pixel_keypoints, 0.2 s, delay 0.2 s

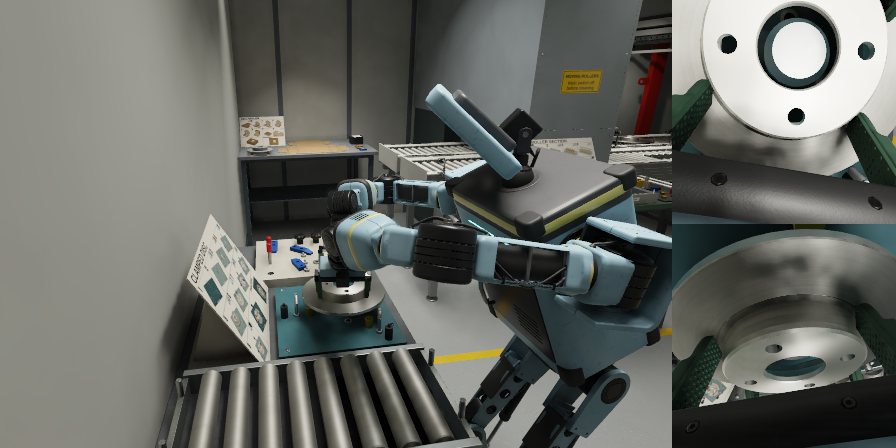R 21 145 1184, 1 100 -9, 100 -1 -3, 110. L 19 180 1091, 3 72 69, 100 -2 -2, 110. Base. Camera 622, -1 -94 -34

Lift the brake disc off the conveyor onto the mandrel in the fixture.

R507512495486576491529575491 L506552505531594509483594508 B500500500
